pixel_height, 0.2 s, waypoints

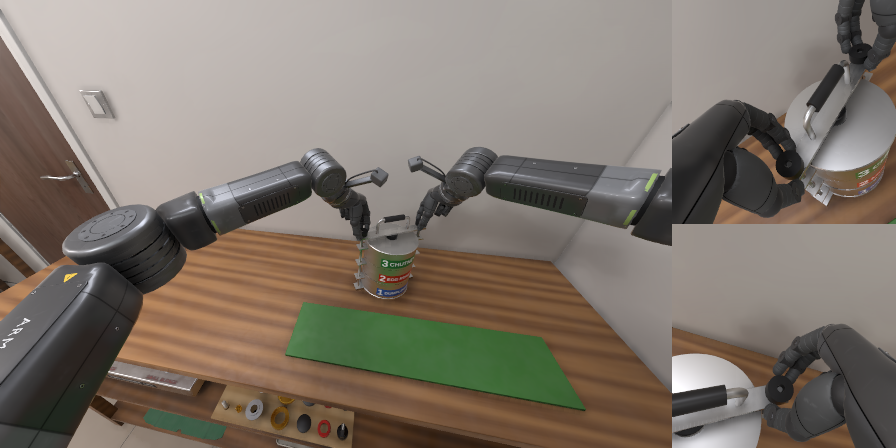R 238 336 525, -22 97 8, 36 0 93, 29, tips 15 25 125, 24 70 125, 6 68 125, -10 42 56, -22 41 51. L 66 337 480, 22 97 -9, -33 -1 -94, 29, tips 15 -25 124, 24 -69 126, 6 -69 125, -10 -43 56, -22 -42 51. Base. Head -1 29. Camera 552, 0 55 84, 100 0 0

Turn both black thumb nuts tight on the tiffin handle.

R421221216500462501501t500500500i500501500m500501500r500500500l501499501 L360230216500461500502t500501500i500499500m500500500r500500501l500500500
